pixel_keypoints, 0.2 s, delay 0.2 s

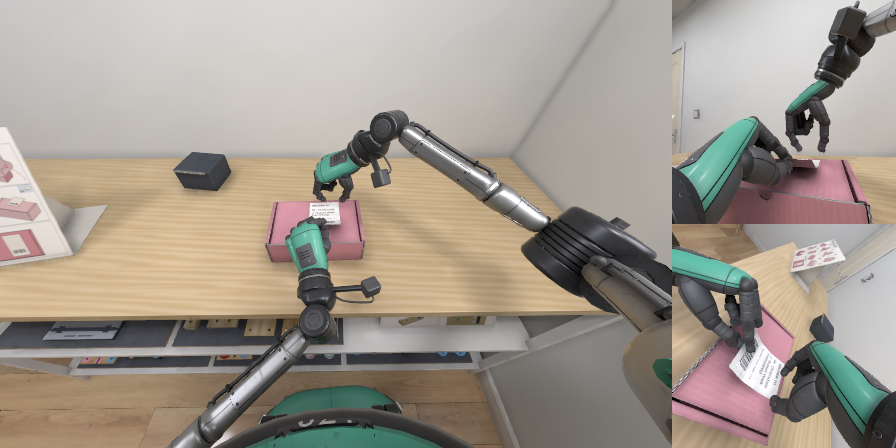R -10 -65 560, 0 51 86, -100 -3 1, 19, tips 15 22 124, 15 69 125, 6 43 75, -10 40 66, -21 39 60. L -30 -1 513, 17 -36 92, 47 85 25, 0, tips 13 -40 124, 17 -49 125, 6 -45 63, -10 -43 56, -22 -42 51. Base. Head -4 43. Camera 485, 1 -67 -74

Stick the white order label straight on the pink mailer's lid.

R486421535497470531478470530t500501500i500502501m500500500r500500500l500499500 L471533500488503500484492500t509485495i502511496m500500500r500500500l500500501 B500500500 E501500
